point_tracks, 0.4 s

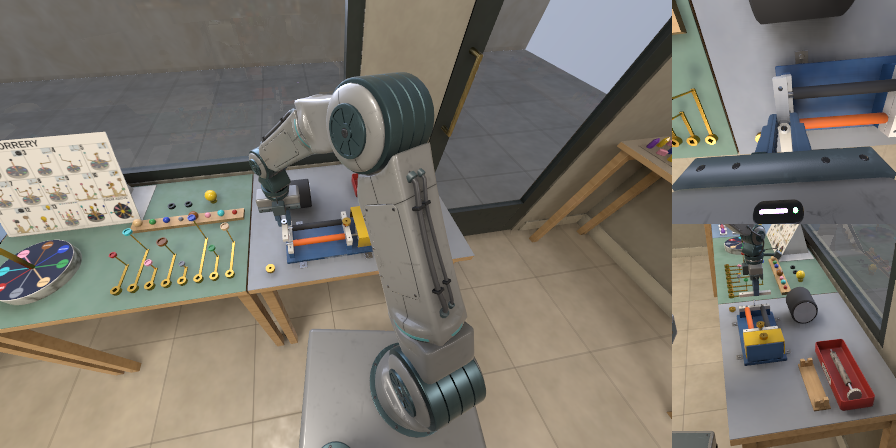R -155 -8 747, 0 62 78, 99 -13 11, 16. Base. Camera 695, 0 -62 -78
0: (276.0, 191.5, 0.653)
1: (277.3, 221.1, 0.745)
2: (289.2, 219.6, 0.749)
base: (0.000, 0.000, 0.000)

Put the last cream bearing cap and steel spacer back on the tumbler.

0: (279.4, 195.7, 0.660)
1: (283.0, 224.4, 0.752)
2: (289.6, 223.5, 0.754)
